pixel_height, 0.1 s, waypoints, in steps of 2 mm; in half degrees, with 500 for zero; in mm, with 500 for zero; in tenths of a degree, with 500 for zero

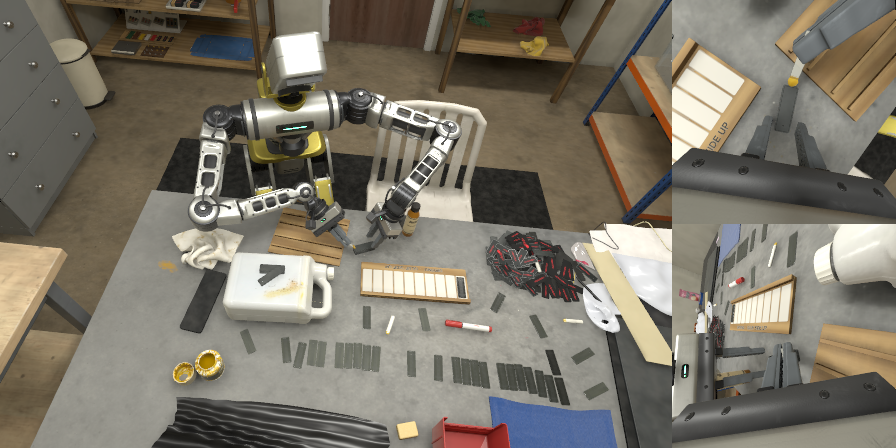R 79 1074 713, 66 62 -43, -75 61 -26, 1. L 169 1097 740, -32 94 -11, -31 0 95, 33. Base. Camera 1848, 4 81 59, 100 -4 0

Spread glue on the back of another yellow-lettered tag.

R360238383500500500499 L371241367 B500500500
